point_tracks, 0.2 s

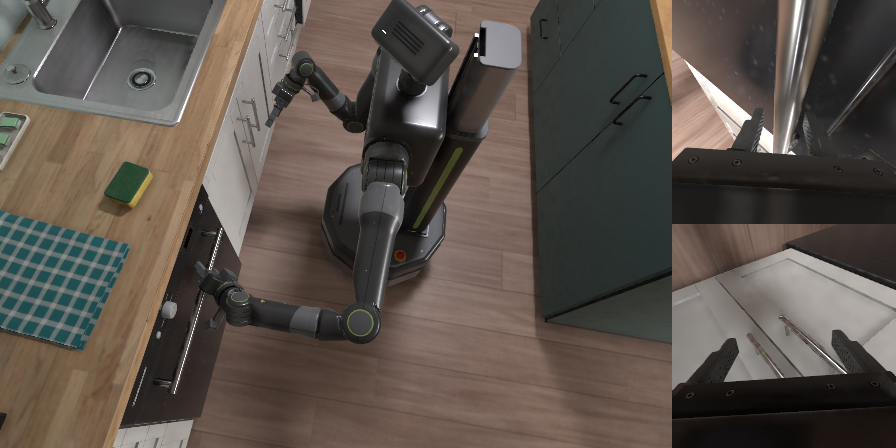R -215 -366 1429, -53 69 49, -11 52 -85, 110. L -356 127 1144, -61 -38 70, -56 -42 -71, 46. Camera 1795, 5 -40 -92
0: (289.2, 87.1, 1.370)
1: (276.7, 111.2, 1.484)
2: (267.9, 122.6, 1.373)
10: (223.9, 290.3, 1.060)
11: (196.1, 264.8, 1.120)
12: (214.8, 272.9, 1.167)

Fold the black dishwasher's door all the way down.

0: (289.2, 87.1, 1.370)
1: (276.7, 111.3, 1.484)
2: (267.9, 122.7, 1.373)
10: (223.8, 290.5, 1.061)
11: (195.8, 265.0, 1.121)
12: (214.5, 273.0, 1.168)
